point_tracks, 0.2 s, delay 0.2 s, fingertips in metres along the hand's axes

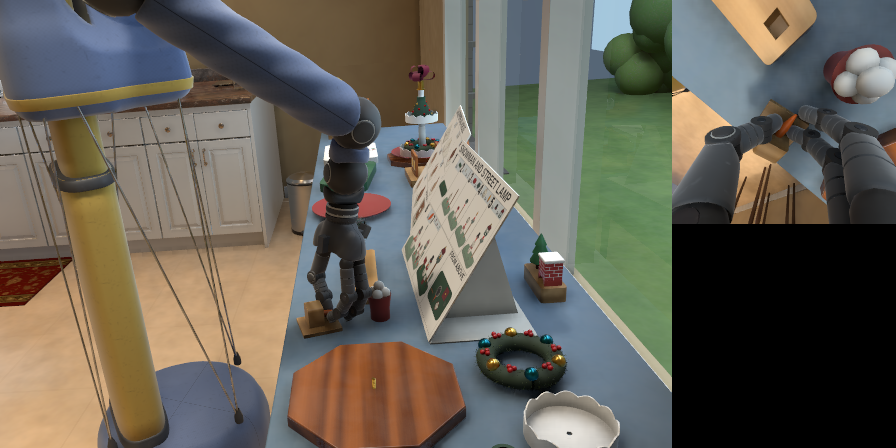R -6 159 1121, -9 95 30, 71 28 -65, 13, tips 0 -14 177, 15 28 178, -15 15 178. Base. Camera 570, -8 -93 -35
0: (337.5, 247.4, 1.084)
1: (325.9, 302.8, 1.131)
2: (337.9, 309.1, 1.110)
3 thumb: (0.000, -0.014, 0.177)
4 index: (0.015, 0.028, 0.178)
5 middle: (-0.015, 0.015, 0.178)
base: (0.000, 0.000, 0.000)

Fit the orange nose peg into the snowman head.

0: (330.8, 246.5, 1.082)
1: (327.8, 303.2, 1.127)
2: (335.1, 306.5, 1.114)
3 thumb: (0.000, -0.011, 0.176)
5 middle: (-0.015, 0.010, 0.176)
